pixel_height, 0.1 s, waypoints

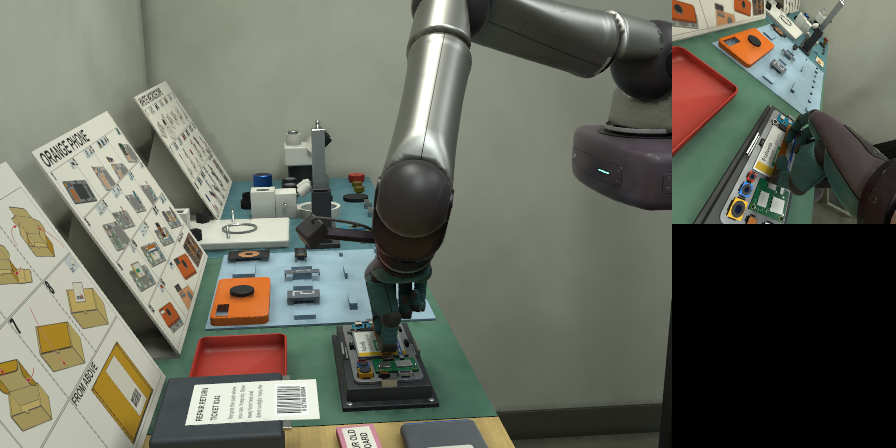R 48 379 873, -1 100 2, -7 -2 100, 11, tips 17 28 105, 17 66 107, 6 43 68, -9 40 60, -21 40 54. Base. Camera 406, -1 25 97, 100 2 0

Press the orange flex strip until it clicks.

R382344026500500500507t500494502i500504501m500500505r500500505l500499504 B500501501
